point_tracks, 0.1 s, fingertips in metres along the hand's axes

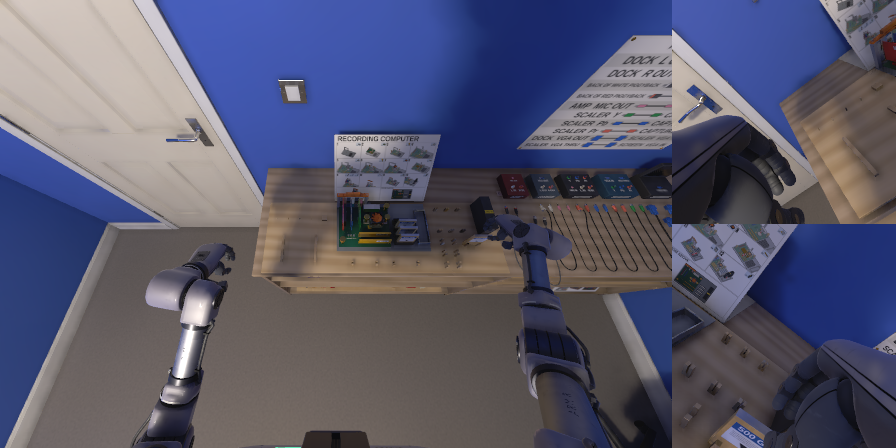R 579 32 846, 0 37 93, 0 -93 37, 20, tips 15 29 124, 22 65 125, 5 64 125, -11 40 66, -27 38 59. L -330 122 691, 0 41 91, 3 91 -41, 21, tips 15 -29 125, 22 -65 125, 5 -64 125, -11 -40 66, -27 -37 59. Base. Head 0 66. Camera 926, 0 -41 -91
0: (511.6, 219.2, 0.735)
1: (489.8, 236.6, 0.839)
2: (487.0, 226.6, 0.854)
3 thumb: (0.015, 0.029, 0.124)
4 index: (0.022, 0.065, 0.125)
5 middle: (0.005, 0.064, 0.125)
6 ring: (-0.011, 0.040, 0.066)
7 little: (-0.027, 0.038, 0.059)
10: (208.0, 251.1, 0.581)
11: (226.9, 269.1, 0.682)
12: (229.1, 256.1, 0.699)
13 thumb: (0.015, -0.029, 0.125)
14 index: (0.022, -0.065, 0.125)
15 middle: (0.005, -0.064, 0.125)
16 ring: (-0.011, -0.040, 0.066)
17 little: (-0.027, -0.037, 0.059)
base: (0.000, 0.000, 0.000)
head: (0.002, 1.148)

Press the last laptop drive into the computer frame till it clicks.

0: (507.3, 221.6, 0.752)
1: (486.4, 238.3, 0.856)
2: (483.8, 228.6, 0.871)
6 ring: (-0.012, 0.040, 0.066)
10: (208.0, 251.0, 0.581)
11: (227.0, 269.0, 0.682)
12: (229.1, 256.1, 0.699)
15 middle: (0.005, -0.065, 0.125)
16 ring: (-0.012, -0.040, 0.065)
